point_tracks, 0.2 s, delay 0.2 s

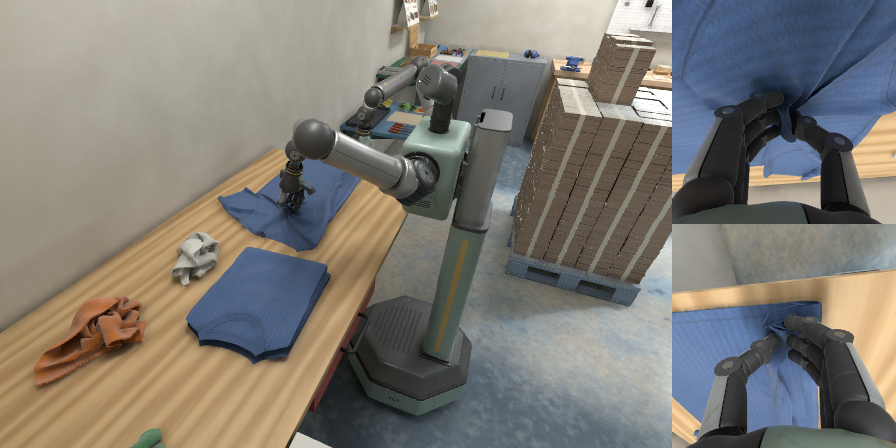R 99 -268 1741, -11 81 58, 90 33 -28, 6, tips 0 -14 145, 23 10 146, 0 10 146, -23 11 147. L -174 -62 1404, -20 76 62, -61 40 -68, 6, tips 0 12 145, 23 -10 146, 0 -11 147, -23 -10 147. Base. Camera 1635, 3 -83 -55
0: (360.9, 138.7, 1.671)
1: (354.3, 162.8, 1.744)
2: (359.5, 164.4, 1.737)
3: (0.000, -0.014, 0.145)
4: (0.023, 0.010, 0.146)
5: (0.000, 0.010, 0.146)
6: (-0.023, 0.011, 0.147)
10: (291.4, 178.4, 1.330)
11: (284.7, 207.2, 1.395)
12: (289.6, 204.5, 1.413)
13: (0.000, 0.012, 0.145)
14: (0.023, -0.010, 0.146)
15: (0.000, -0.011, 0.147)
16: (-0.023, -0.010, 0.147)
base: (0.000, 0.000, 0.000)

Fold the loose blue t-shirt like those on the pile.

0: (360.3, 138.7, 1.672)
1: (353.2, 162.6, 1.746)
2: (359.5, 164.5, 1.737)
3: (0.000, -0.016, 0.145)
4: (0.023, 0.013, 0.146)
5: (0.000, 0.013, 0.147)
6: (-0.023, 0.014, 0.146)
10: (291.3, 178.4, 1.329)
11: (284.1, 207.4, 1.393)
12: (289.9, 204.3, 1.414)
13: (0.000, 0.015, 0.145)
14: (0.023, -0.013, 0.146)
15: (0.000, -0.013, 0.147)
16: (-0.023, -0.013, 0.147)
